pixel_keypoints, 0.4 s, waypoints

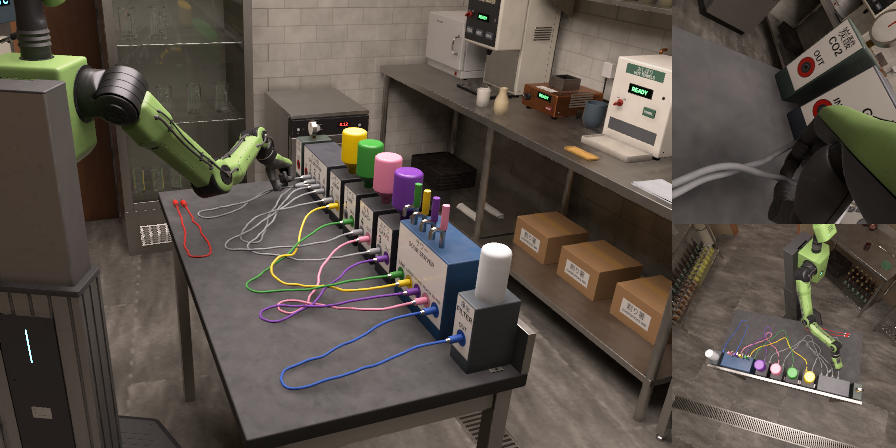R -168 -105 2091, 21 93 30, 44 -36 82, 0, tips 18 36 107, 19 53 109, 7 44 66, -10 40 59. Base. Camera 845, 4 -90 -42

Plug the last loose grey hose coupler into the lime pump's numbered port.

R438388497445445497448442497t500505497i501495497m500500498r500502498 B500500500
